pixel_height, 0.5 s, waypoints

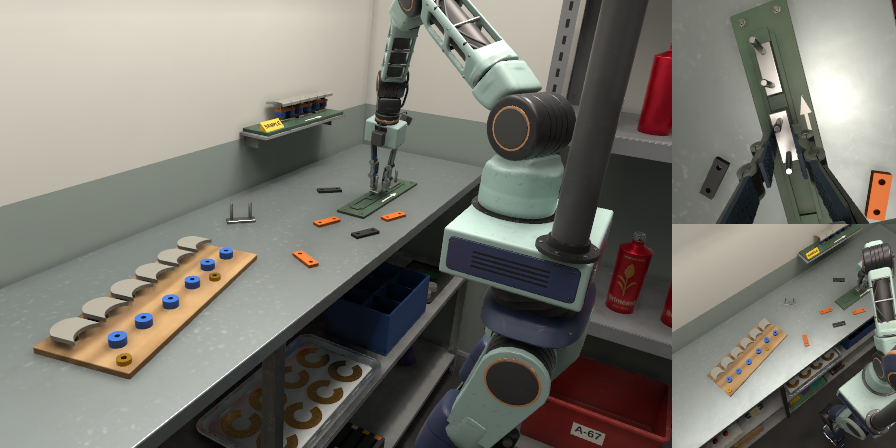R 149 484 1494, 0 98 18, 86 9 -50, 23. Base. Camera 531, 2 38 92, 100 -6 0

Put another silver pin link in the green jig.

R379183041500500500488 B500500500
